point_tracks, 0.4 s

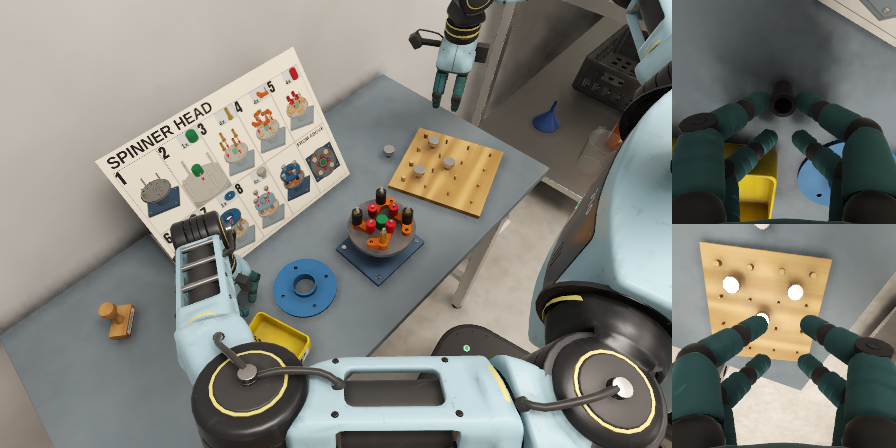R 228 -259 847, 5 57 82, 33 -79 52, 24, tips 19 -20 131, 19 21 131, -19 20 131, -19 -20 131. L -181 144 773, 5 56 83, 37 -78 51, 18, tips 18 16 132, 19 -18 132, -19 -13 132, -19 15 131. Base. Camera 739, -5 -56 -82
0: (458.3, 41.8, 0.748)
1: (444.8, 103.1, 0.835)
2: (448.9, 89.4, 0.858)
3: (0.019, -0.020, 0.131)
4: (0.019, 0.021, 0.131)
5: (-0.019, 0.020, 0.131)
6: (-0.019, -0.020, 0.131)
10: (220.0, 270.5, 0.674)
11: (242.7, 291.7, 0.783)
12: (232.9, 309.4, 0.764)
13: (0.018, 0.016, 0.132)
14: (0.019, -0.018, 0.132)
15: (-0.019, -0.013, 0.132)
16: (-0.019, 0.015, 0.131)
base: (0.000, 0.000, 0.000)

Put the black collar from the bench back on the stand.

0: (458.2, 41.8, 0.748)
1: (444.7, 103.2, 0.835)
2: (448.9, 89.4, 0.859)
10: (220.0, 270.5, 0.674)
11: (240.4, 295.8, 0.779)
12: (235.2, 305.2, 0.768)
13: (0.018, 0.001, 0.125)
14: (0.019, 0.004, 0.123)
15: (-0.019, 0.006, 0.122)
16: (-0.019, -0.003, 0.123)
